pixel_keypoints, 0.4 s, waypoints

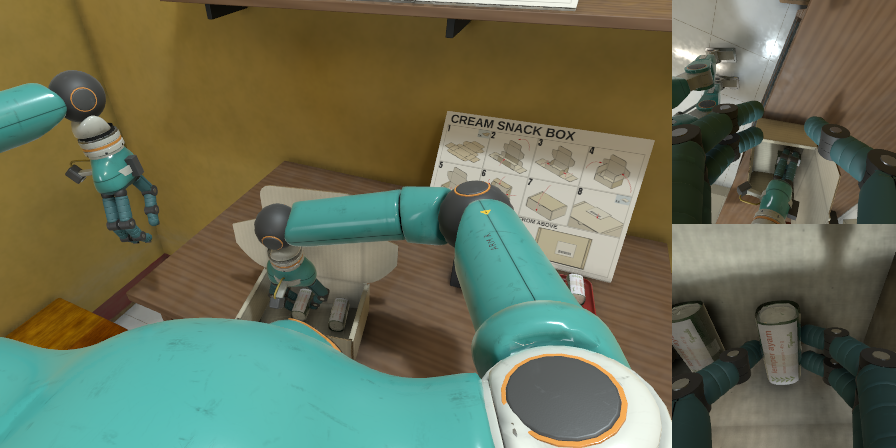R -68 153 866, 10 64 76, -97 -11 22, 27, tips 0 -25 146, 12 20 147, -12 20 146. L -332 5 764, 18 81 56, 11 -58 80, 32, tips 0 25 145, 12 -24 146, -12 -24 146. Base. Camera 676, -4 -80 -59

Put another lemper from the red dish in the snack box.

R454565503472616505458613501t500506499i500496499m500496499 L279413500318489503303517497t500500500i500500500m500500500 B500500500
